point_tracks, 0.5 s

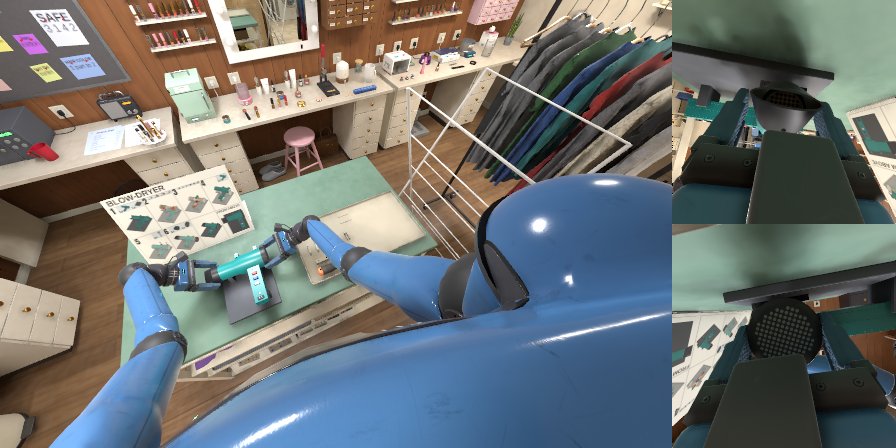R -276 126 883, -82 55 15, 42 76 -50, 80. L -454 191 834, 62 17 76, -41 -76 51, 80. Base. Camera 860, 0 -56 -83
0: (289.2, 238.5, 0.865)
1: (261.9, 244.7, 0.908)
2: (268.6, 265.8, 0.858)
10: (175.3, 274.5, 0.742)
11: (211.2, 262.9, 0.859)
12: (214.9, 286.4, 0.808)
base: (0.000, 0.000, 0.000)

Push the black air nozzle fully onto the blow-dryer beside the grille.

0: (290.5, 237.3, 0.864)
1: (262.8, 242.4, 0.912)
2: (270.5, 266.3, 0.854)
10: (172.7, 274.6, 0.737)
11: (209.1, 262.8, 0.854)
12: (212.8, 286.6, 0.803)
